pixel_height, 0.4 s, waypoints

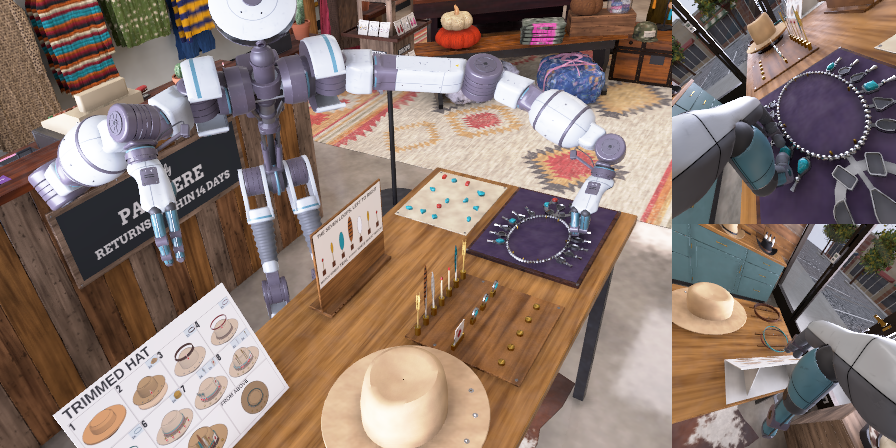R -418 678 1002, 0 100 0, 27 0 -96, 119, tips 21 -14 152, 30 130 154, 6 130 155. L 624 1046 1397, -1 100 0, 57 1 82, 2, tips 24 -42 133, 27 -74 136, 9 -55 84. Base. Camera 1067, -6 56 83, 100 10 0

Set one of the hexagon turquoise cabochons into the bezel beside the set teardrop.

R173236388t500500500 L578231016500500500498t500498499i500502499m500500500 B500500500
